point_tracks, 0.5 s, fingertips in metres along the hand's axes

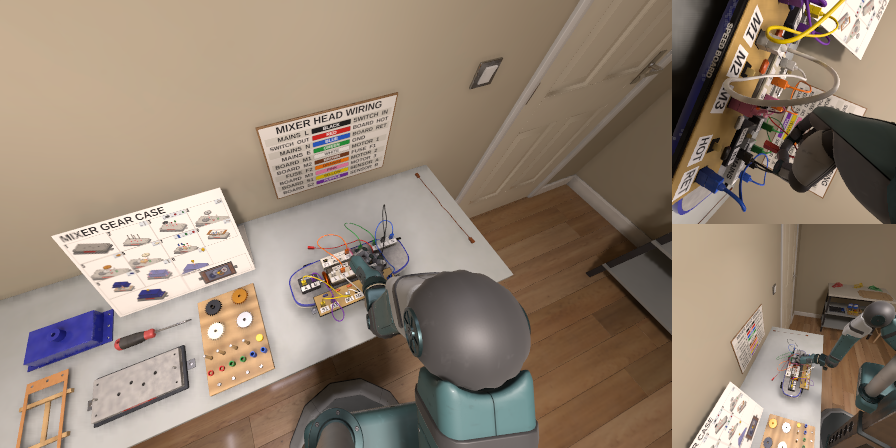R 112 84 780, 51 -41 76, -84 -44 33, 0, tips 17 43 107, 19 55 108, 6 46 62. Base. Head 82 58. Camera 855, 0 -53 -85
0: (354.7, 274.9, 0.689)
1: (376.5, 253.4, 0.777)
2: (370.4, 250.2, 0.783)
3 thumb: (0.017, 0.043, 0.107)
4 index: (0.019, 0.055, 0.108)
5 middle: (0.006, 0.046, 0.062)
base: (0.000, 0.000, 0.000)
head: (1.432, 1.014)

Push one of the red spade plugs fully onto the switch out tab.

0: (354.3, 277.8, 0.702)
1: (375.8, 255.7, 0.788)
2: (369.8, 252.5, 0.794)
3 thumb: (0.020, 0.057, 0.097)
4 index: (0.022, 0.042, 0.100)
